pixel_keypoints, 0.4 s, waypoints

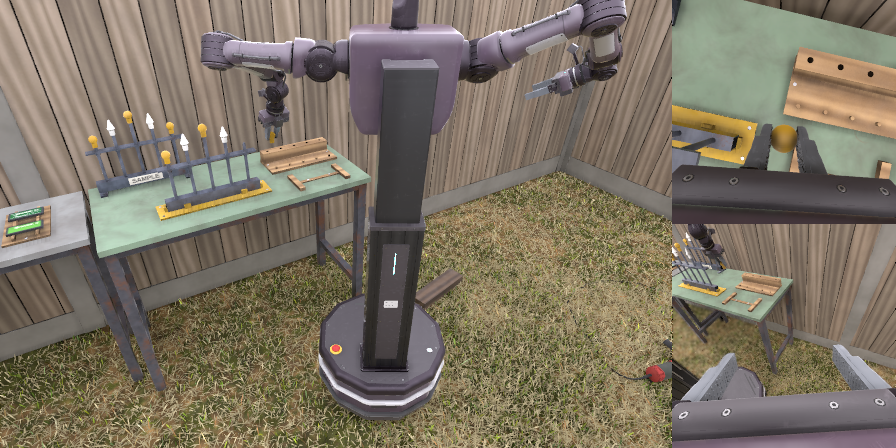R 672 -452 1435, -73 15 66, 53 -47 70, 110. L -258 -353 1679, -22 60 77, 80 -34 49, 26. Base. Camera 1615, 0 -83 -56

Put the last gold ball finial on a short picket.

R733281500 L422321452420360449416362455 B500500500
